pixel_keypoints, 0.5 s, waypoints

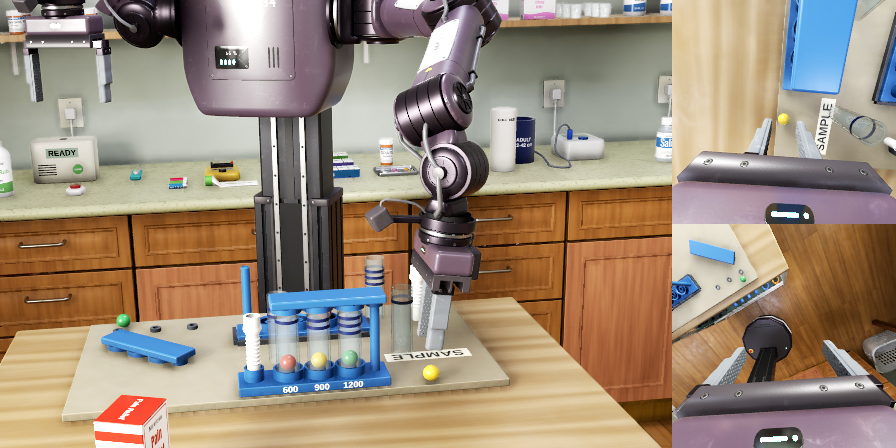R -416 -203 1448, 2 97 25, -96 -5 26, 110. L 118 136 1147, -11 97 24, -14 -25 96, 34. Base. Camera 498, -2 -97 -25

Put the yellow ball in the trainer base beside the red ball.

R228189499 L608576511589700510599726511 B500500500
